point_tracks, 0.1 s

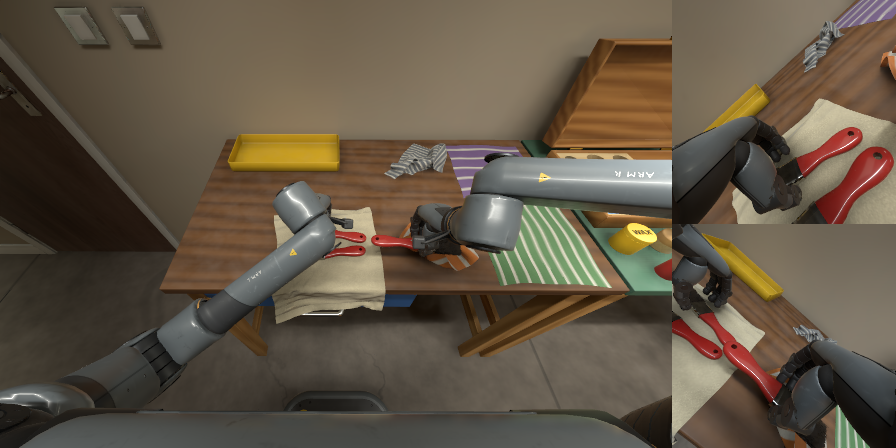R 191 38 577, 0 61 79, -6 -79 61, 30, tips 17 21 124, 25 68 125, 6 67 124, -14 63 121. L -37 7 665, 0 61 79, -12 79 -61, 45, tips 17 -16 123, 26 -77 124, 6 -77 124, -15 -78 121. Base. Head 0 52. Camera 1416, 0 -62 -79
0: (436.5, 204.2, 0.482)
1: (423.0, 249.6, 0.561)
2: (417.2, 230.9, 0.592)
3: (0.017, 0.021, 0.124)
4: (0.025, 0.068, 0.125)
5: (0.006, 0.067, 0.124)
6: (-0.014, 0.063, 0.121)
10: (318.5, 193.1, 0.570)
11: (318.9, 235.9, 0.646)
12: (322.7, 216.1, 0.685)
13: (0.017, -0.016, 0.123)
14: (0.026, -0.077, 0.124)
15: (0.006, -0.077, 0.124)
16: (-0.015, -0.078, 0.121)
base: (0.000, 0.000, 0.000)
head: (0.002, 0.907)

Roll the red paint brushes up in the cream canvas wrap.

0: (436.6, 204.2, 0.482)
1: (422.2, 246.7, 0.566)
2: (418.0, 233.4, 0.587)
3: (0.018, 0.032, 0.122)
4: (0.025, 0.062, 0.123)
5: (0.006, 0.065, 0.123)
6: (-0.014, 0.061, 0.120)
10: (318.7, 193.4, 0.575)
11: (318.8, 235.8, 0.651)
12: (323.0, 216.3, 0.690)
14: (0.026, -0.078, 0.124)
head: (0.004, 0.906)
